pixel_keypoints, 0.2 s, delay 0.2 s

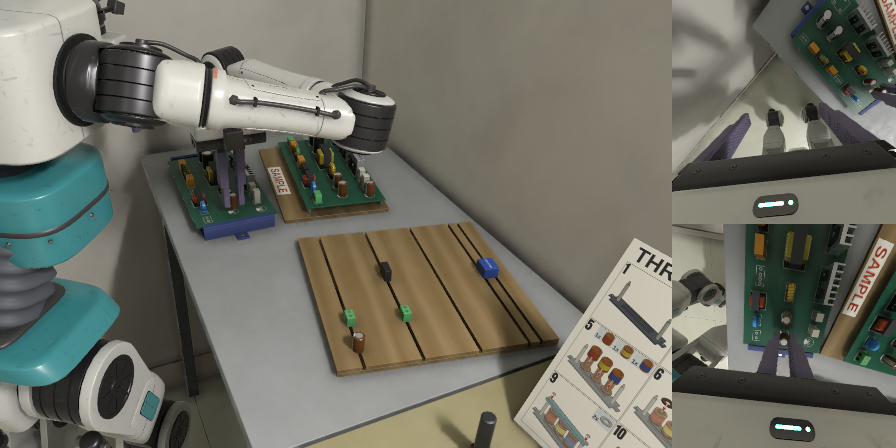R -199 -50 1157, -3 84 54, 91 -20 36, 16. L -448 -200 1151, -4 84 54, 97 15 -17, 128. Base. Camera 643, 3 -84 -54

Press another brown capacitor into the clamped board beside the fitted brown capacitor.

R393382504392468507402465502 L257252500 B500500500
